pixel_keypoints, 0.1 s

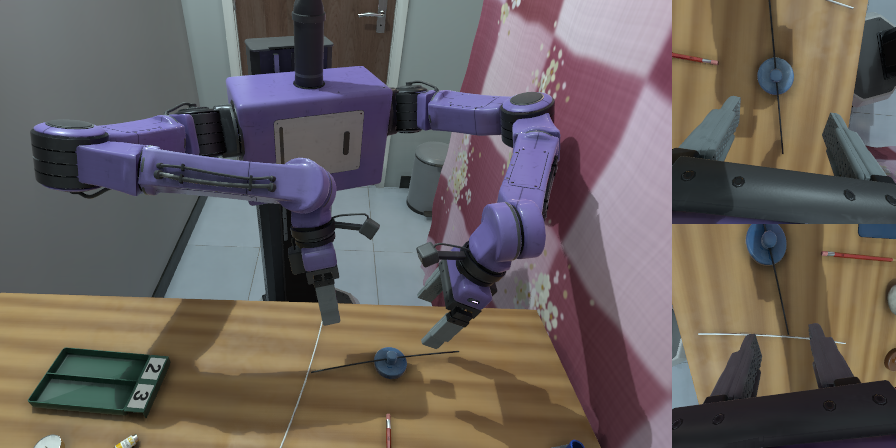R -12 139 684, 16 93 34, 13 33 -94, 50. L 157 153 680, -39 69 61, 8 -63 77, 85. Base. Camera 1472, 4 -78 -63

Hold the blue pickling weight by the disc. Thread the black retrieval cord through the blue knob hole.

done
